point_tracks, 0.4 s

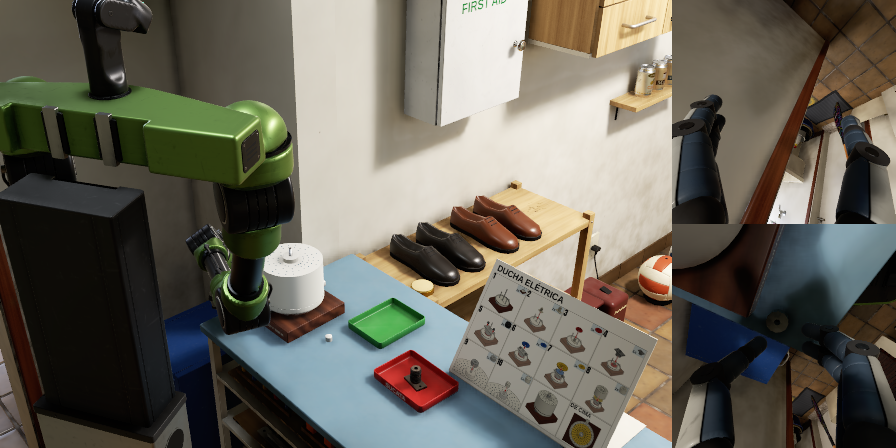R -294 205 2111, 4 86 50, -30 49 -82, 38, tips 0 -28 145, 12 27 147, -12 27 147. L -836 -44 2183, -20 56 81, -37 72 -59, 126, tips 0 75 145, 12 -74 147, -12 -74 147. Base. Camera 2129, -2 -87 -49
0: (220.9, 262.0, 2.050)
1: (230.2, 293.3, 2.134)
2: (221.3, 305.6, 2.087)
3: (0.000, -0.028, 0.145)
4: (0.012, 0.027, 0.147)
5: (-0.012, 0.027, 0.147)
10: (29.4, 181.5, 2.087)
11: (18.6, 226.3, 2.140)
12: (49.8, 189.1, 2.226)
13: (0.000, 0.075, 0.145)
14: (0.012, -0.074, 0.147)
15: (-0.012, -0.074, 0.147)
base: (0.000, 0.000, 0.000)

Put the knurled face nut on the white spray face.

0: (223.9, 259.8, 2.054)
1: (231.1, 291.6, 2.138)
2: (224.4, 303.8, 2.088)
4: (0.012, 0.027, 0.146)
5: (-0.012, 0.027, 0.146)
10: (29.4, 181.5, 2.087)
11: (18.6, 226.4, 2.141)
12: (49.8, 189.1, 2.226)
